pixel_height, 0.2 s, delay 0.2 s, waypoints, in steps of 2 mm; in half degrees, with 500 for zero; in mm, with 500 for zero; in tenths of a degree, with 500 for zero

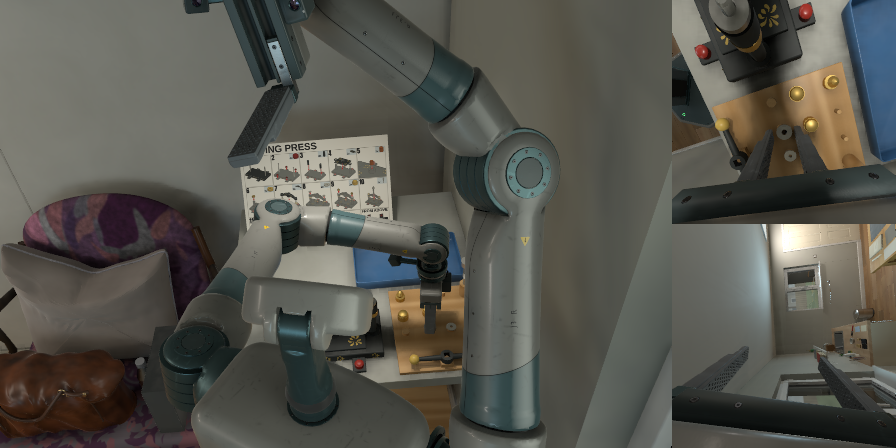R -106 216 422, -15 -9 -98, 22 97 -12, 128. L 139 1216 1007, 0 100 0, 14 0 99, 38. Base. Camera 2119, -5 66 75, 100 7 0

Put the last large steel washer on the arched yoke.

R211070952500498500500 L429321450500500500500 B500500500
